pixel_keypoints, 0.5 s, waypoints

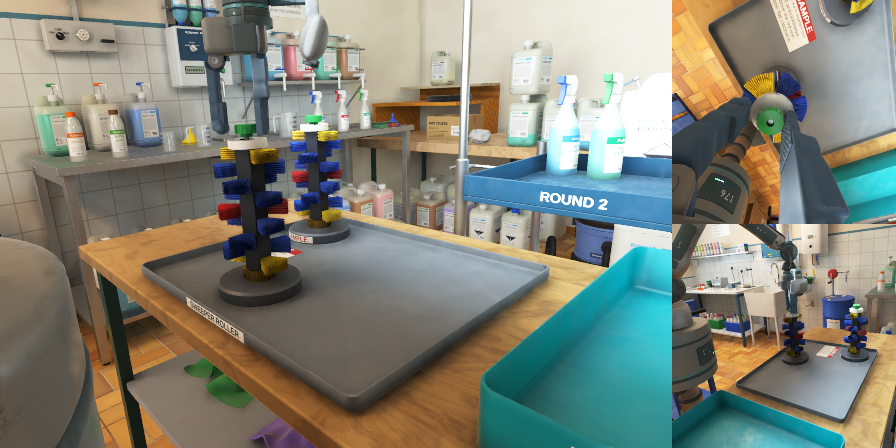R -116 -143 663, 4 96 29, 100 -5 3, 42. Camera 303, -4 -96 -28

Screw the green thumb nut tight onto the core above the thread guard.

R414225516403355490439351540
